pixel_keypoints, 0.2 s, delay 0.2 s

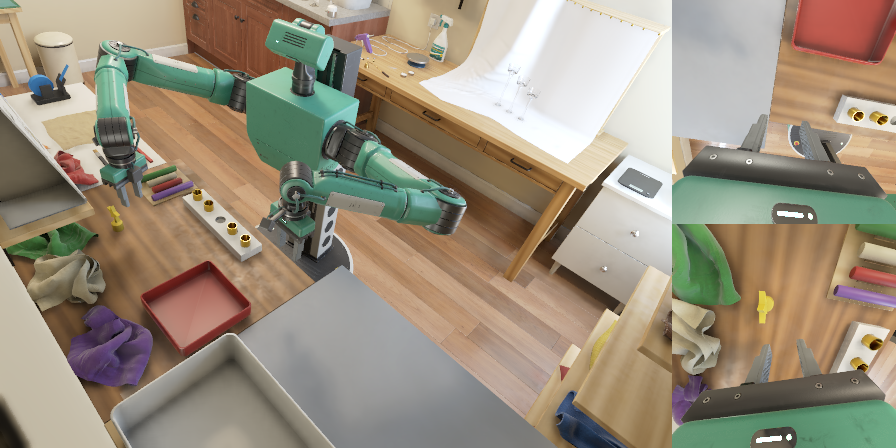R -568 -74 1149, -14 72 68, 41 -59 70, 37. L -117 61 1034, -15 73 67, -70 -55 45, 48. Base. Camera 1727, 14 -73 -67

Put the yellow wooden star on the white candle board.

R266403495267463496286451493 L456482500
